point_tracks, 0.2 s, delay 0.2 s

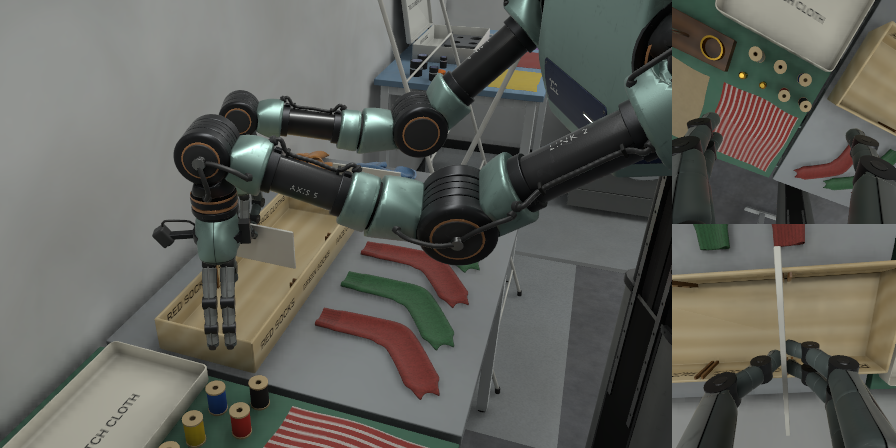R -167 9 1265, 1 87 50, -36 47 -81, 0, tips 0 -9 145, 12 7 146, -12 7 146. L -153 112 912, 1 87 50, -4 -49 87, 126, tips 0 75 145, 12 -74 147, -12 -74 147. Base. Camera 800, -1 -87 -50
0: (244.0, 171.9, 1.205)
1: (251.3, 225.3, 1.273)
2: (246.5, 230.2, 1.257)
3: (0.000, -0.009, 0.145)
4: (0.012, 0.007, 0.146)
5: (-0.012, 0.007, 0.146)
10: (217.1, 228.9, 0.852)
11: (230.9, 273.7, 0.975)
12: (220.3, 336.7, 0.848)
13: (0.000, 0.075, 0.145)
14: (0.012, -0.074, 0.147)
15: (-0.012, -0.074, 0.147)
base: (0.000, 0.000, 0.000)

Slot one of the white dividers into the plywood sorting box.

0: (242.8, 178.3, 1.205)
1: (250.1, 231.5, 1.273)
2: (245.3, 236.4, 1.256)
3: (0.000, 0.014, 0.132)
4: (0.012, -0.011, 0.137)
5: (-0.012, -0.010, 0.137)
10: (217.1, 228.7, 0.853)
11: (231.0, 273.5, 0.975)
12: (220.5, 336.4, 0.849)
